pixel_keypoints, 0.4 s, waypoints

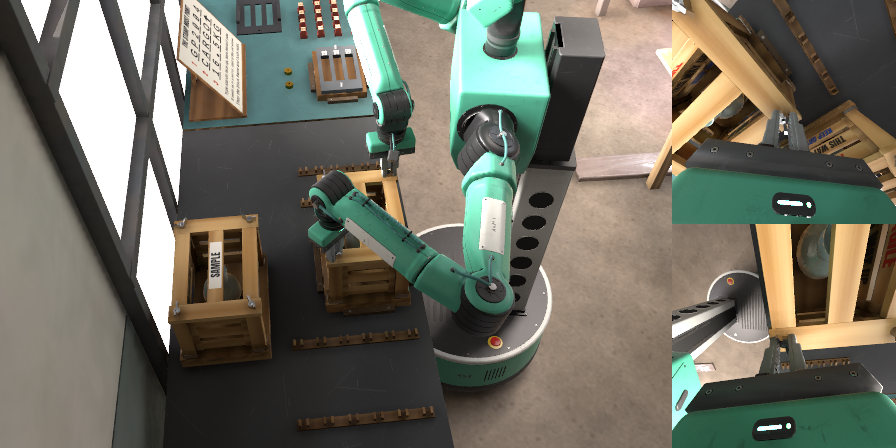R 132 -132 1732, 2 63 77, -98 15 -10, 13. L -3 67 1573, 2 63 78, -68 58 -45, 13. Base. Camera 1472, -2 -63 -77

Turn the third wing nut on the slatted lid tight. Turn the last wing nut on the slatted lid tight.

R555366500557421497547417503 L496492500493543504501541496 B500499499
